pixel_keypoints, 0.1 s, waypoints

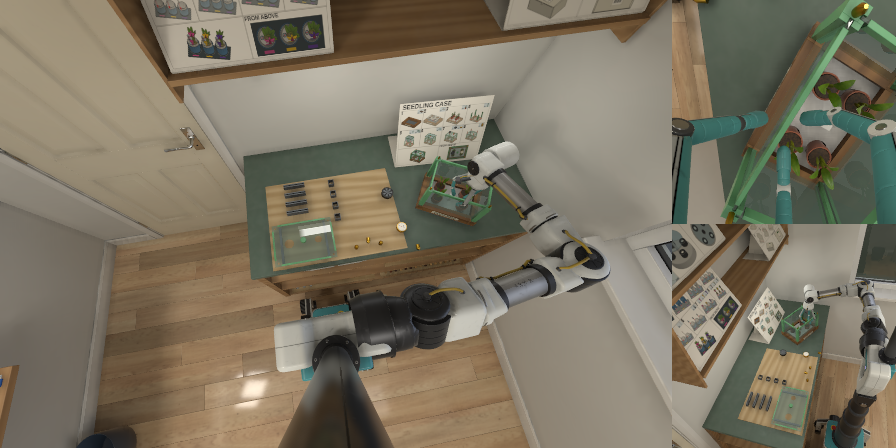R 506 -105 1101, -1 35 94, 35 -88 33, 38, tips 0 -25 199, 22 13 199, -22 12 199. Base. Camera 1161, -1 -36 -93

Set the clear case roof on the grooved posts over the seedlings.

R639431461623465463627443467t500498500i502501500m498501500 B500500500
